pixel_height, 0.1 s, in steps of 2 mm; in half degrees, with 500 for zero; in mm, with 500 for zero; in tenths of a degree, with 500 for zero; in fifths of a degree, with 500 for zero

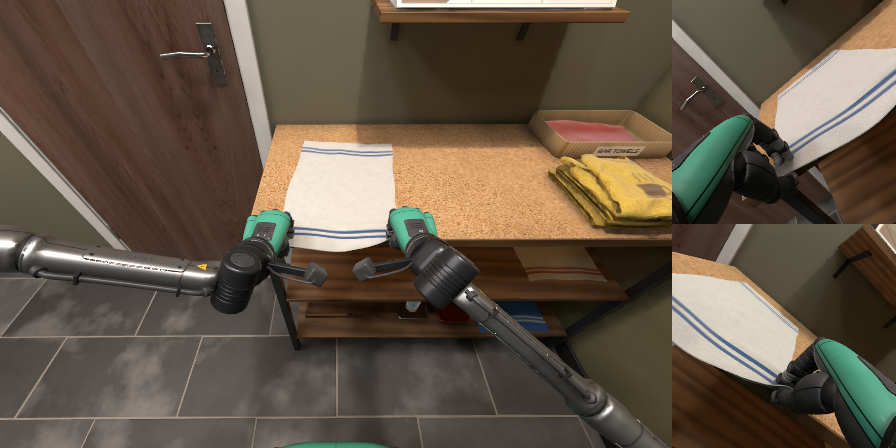R 118 442 364, -1 91 41, -6 -41 91, 0, tips 15 39 126, 21 52 126, 3 54 127, -13 47 122, -28 49 109. L -102 447 362, 3 91 42, -7 42 -90, 15, tips 15 -31 124, 21 -60 126, 4 -62 125, -12 -55 122, -28 -90 109. Base. Head 0 38. Camera 1255, 0 74 68, 100 0 0

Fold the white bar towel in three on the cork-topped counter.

R392238405499500500501t503530486i498482492m501490494r500501500l500501500 L286240404500500500492t500496500i500506500m500505500r500506500l500500500 B500500500
